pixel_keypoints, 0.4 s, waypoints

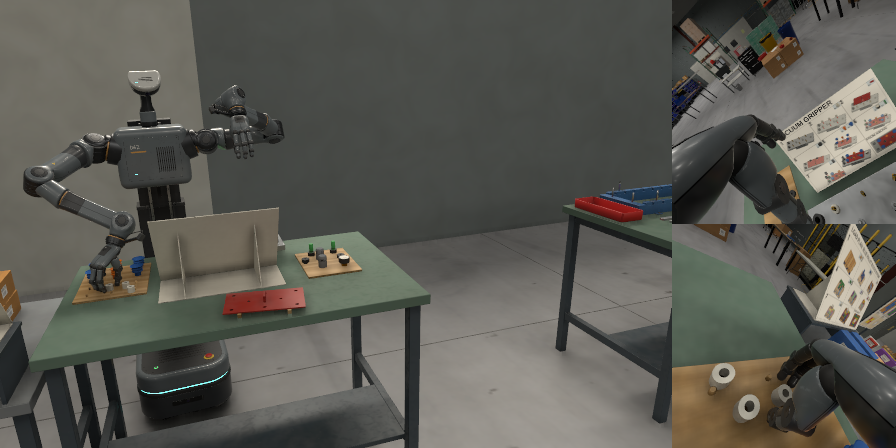R -774 210 1697, 4 96 28, -51 26 -82, 39, tips 17 19 124, 26 74 125, 6 74 125, -13 40 67. L -355 -261 1820, 4 96 29, -34 -26 90, 96, tips 17 13 122, 29 -106 123, 6 -107 125, -18 -107 121. Base. Camera 692, -4 -96 -29

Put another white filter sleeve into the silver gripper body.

R267540499277588490271591508t500514500i499486500m500488500r500500500
